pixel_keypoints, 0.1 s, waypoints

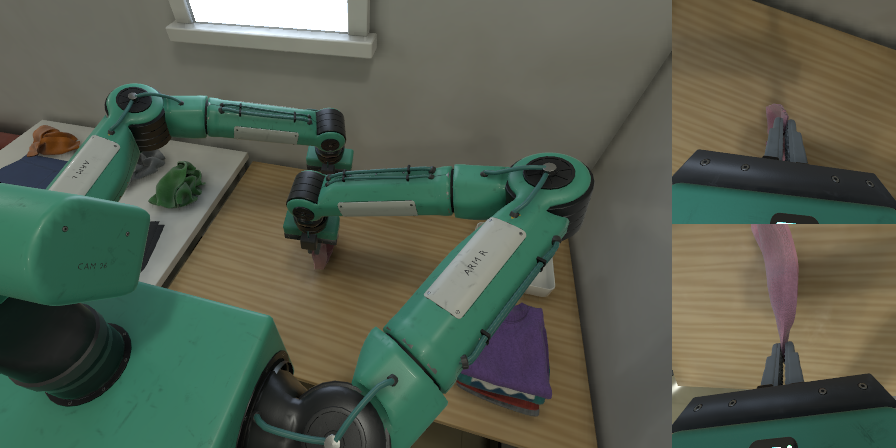R -51 56 821, -1 52 86, 99 13 -7, 4. L -14 -119 961, 0 41 91, 99 13 -6, 4. Base. Camera 871, -5 -64 -77

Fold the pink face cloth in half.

R458483472458526475465527476 L482385478487426481480425481 B500500500
